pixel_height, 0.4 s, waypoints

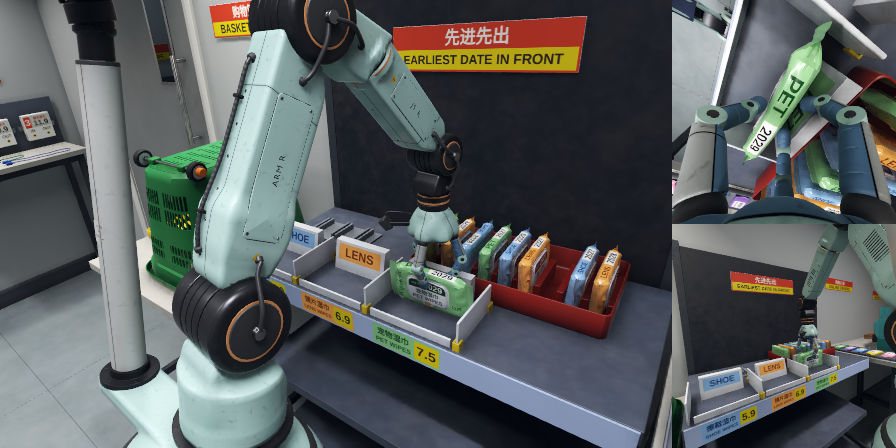R 155 483 750, -1 100 -3, 64 3 77, 43, tips 0 -30 147, 25 15 147, -26 15 146. Base. Camera 556, -3 43 90, 100 8 0

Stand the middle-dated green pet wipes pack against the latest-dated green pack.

R434259101532499476503t500499500i502501500m498501500 B500500500
